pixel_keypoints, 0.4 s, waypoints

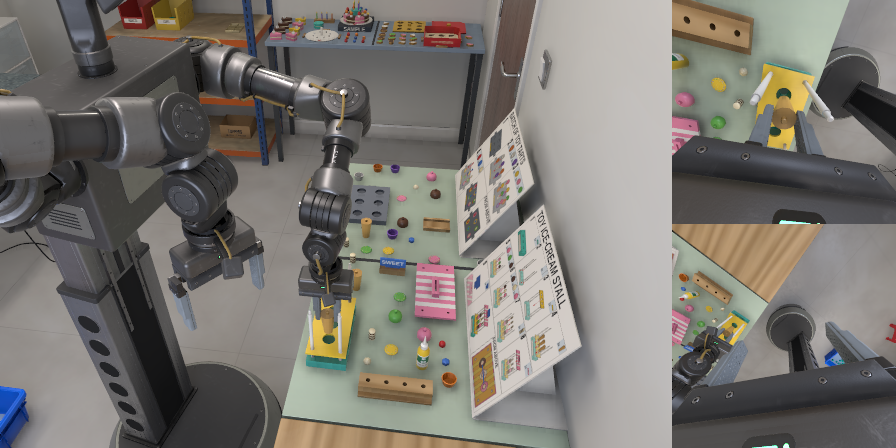R -167 114 801, 2 78 62, -74 43 -52, 110. L -19 199 1178, 2 79 62, -99 -8 13, 30. Base. Camera 1019, -2 -78 -62

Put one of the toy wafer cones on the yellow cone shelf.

R376520500 L489583510487640508496641511 B500500500
